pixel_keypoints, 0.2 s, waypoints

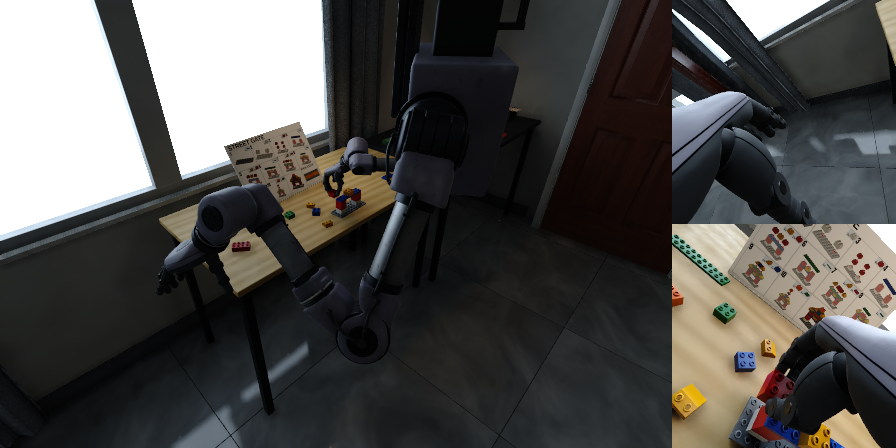R -9 -130 1425, 2 84 55, -76 -35 55, 25, tips 16 27 124, 22 67 125, 5 67 125, -12 43 56, -28 40 51. L -276 123 733, 2 83 55, 97 11 -20, 96, tips 15 12 123, 26 -105 124, 5 -106 125, -16 -106 122, -40 -102 103. Base. Camera 789, -1 -83 -55

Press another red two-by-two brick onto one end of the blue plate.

R495409499499452502494449496t506542479i498476491m500477489r500499500l500499501 L351515497391593497341580497 B491490478
